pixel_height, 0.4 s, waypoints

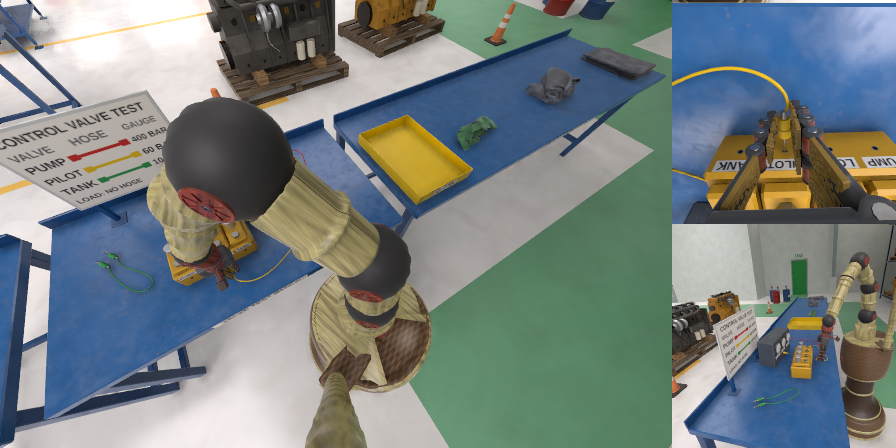R -360 763 250, -8 99 13, -84 0 -55, 15. Base. Camera 823, 0 87 50, 100 0 0

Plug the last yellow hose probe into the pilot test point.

R230266060500500500485 B500500500
